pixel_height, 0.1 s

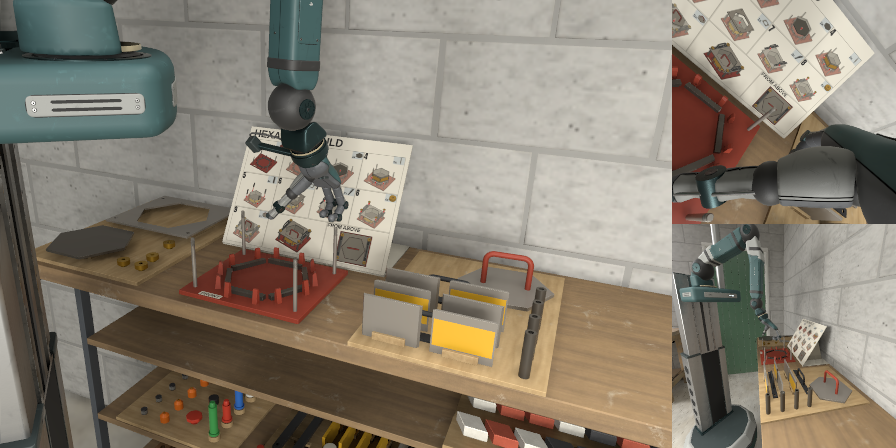R -20 375 988, -2 98 -21, 55 18 81, 59, tips 87 -4 102, 23 69 98, 5 71 105. Base. Camera 553, 1 35 94, 100 -3 0

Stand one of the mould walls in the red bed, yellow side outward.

R332228177490497503508t487492507i500500500m500500500 B500500500
